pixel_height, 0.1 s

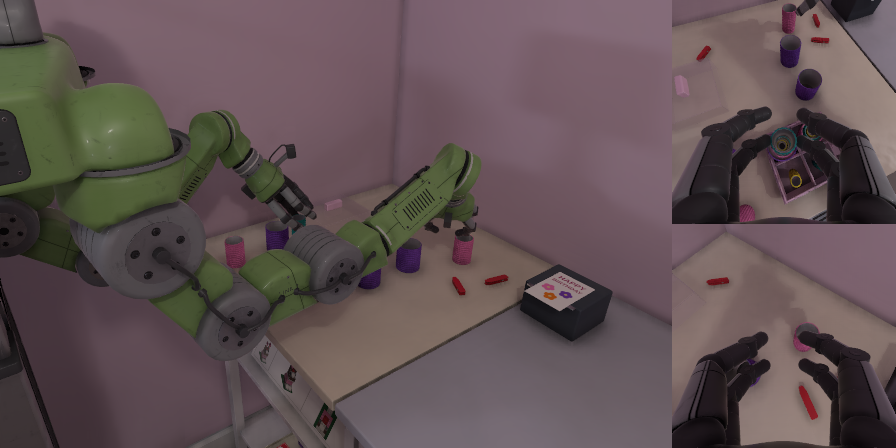R 251 536 1011, 16 76 64, 97 2 -26, 34, tips 18 -25 147, 18 25 147, -18 25 147, -18 -25 147. L -66 504 981, 64 76 13, 19 1 -98, 27, tips 18 21 146, 18 -22 147, -18 -22 147, -18 22 147. Base. Camera 654, 0 47 88, 100 -1 0

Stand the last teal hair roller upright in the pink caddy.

R462217114498508499501i500500500m500500500r500500499 L284219149499498501501t500500500i500501499m500503499r500497499 B500500500
